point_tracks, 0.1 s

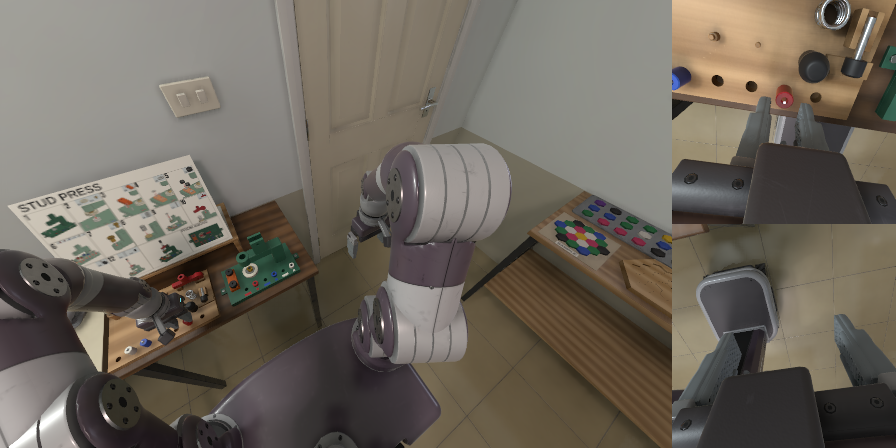R 91 61 654, 0 64 77, 86 -40 33, 94. L -456 283 661, -5 58 82, 86 -40 33, 27. Base. Camera 738, 0 -64 -77
0: (371.4, 216.7, 0.561)
1: (349.9, 252.4, 0.635)
2: (381.6, 235.6, 0.672)
10: (156.0, 308.0, 0.563)
11: (188.9, 314.7, 0.668)
12: (171.8, 323.2, 0.653)
base: (0.000, 0.000, 0.000)

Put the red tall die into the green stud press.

0: (371.3, 216.7, 0.561)
1: (349.8, 252.4, 0.635)
2: (381.5, 235.7, 0.672)
10: (157.3, 308.9, 0.567)
11: (189.7, 315.4, 0.673)
12: (172.7, 323.9, 0.657)
